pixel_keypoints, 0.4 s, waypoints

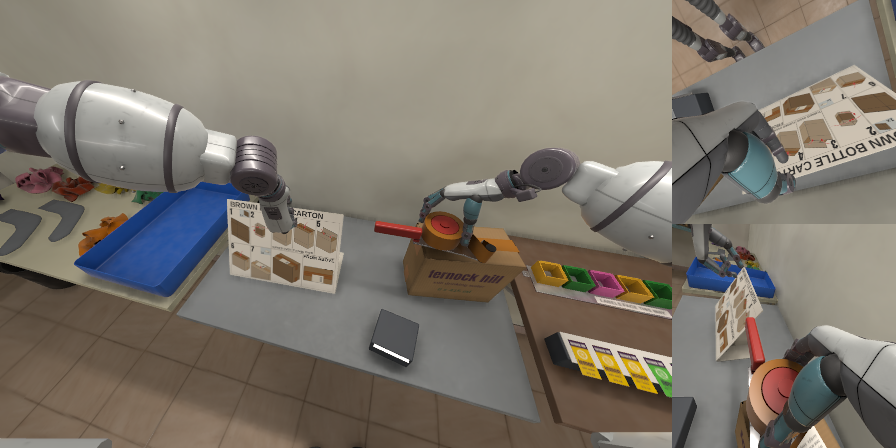R 304 7 633, -17 79 59, -67 -53 52, 103, tips 22 -8 154, 34 116 155, 9 116 155. L -140 -46 661, 10 -24 97, -7 -97 -23, 8, tips 21 -38 153, 23 -78 155, 9 -55 93. Base. Head 0 46. Camera 1532, 0 -70 -72

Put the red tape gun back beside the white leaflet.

R585403664585467662558445634t500528504i499483501m500482498 L437488500451468500452482500t500501500i500500500m500500500 B500500500 E501500
